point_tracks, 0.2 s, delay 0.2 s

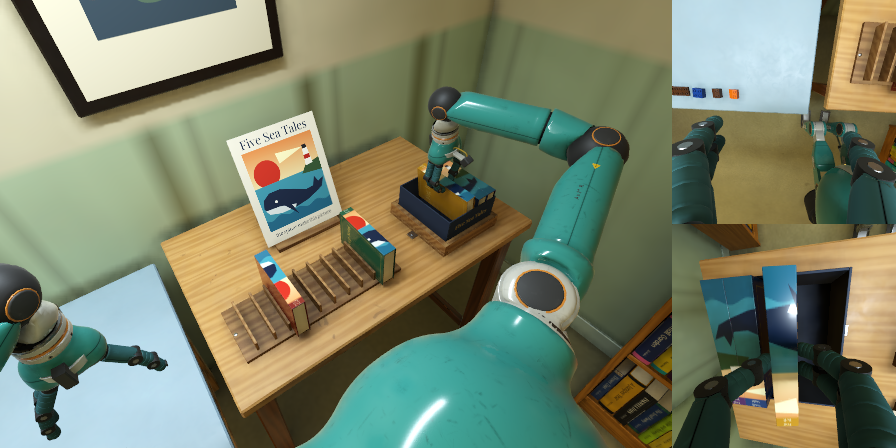R 283 -110 1000, 21 62 75, -80 55 -23, 22, tips 0 -20 145, 12 20 146, -12 20 146. L -330 242 554, 5 71 70, 83 -43 37, 126, tips 0 75 145, 12 -74 147, -12 -74 147. Base. Camera 783, -5 -71 -70
0: (444.1, 144.7, 0.910)
1: (449.9, 176.3, 1.005)
2: (437.9, 184.8, 0.995)
3: (0.000, -0.020, 0.145)
4: (0.012, 0.020, 0.146)
5: (-0.012, 0.020, 0.146)
10: (59.2, 351.7, 0.469)
11: (156.3, 363.0, 0.580)
12: (49.9, 422.5, 0.527)
13: (0.000, 0.075, 0.145)
14: (0.012, -0.074, 0.147)
15: (-0.012, -0.074, 0.147)
base: (0.000, 0.000, 0.000)

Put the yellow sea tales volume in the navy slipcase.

0: (443.2, 151.8, 0.923)
1: (447.0, 183.8, 1.016)
2: (439.3, 189.3, 1.010)
3: (0.000, -0.007, 0.141)
4: (0.012, 0.008, 0.142)
5: (-0.012, 0.009, 0.143)
10: (59.0, 351.8, 0.469)
11: (156.1, 363.1, 0.580)
12: (49.7, 422.6, 0.527)
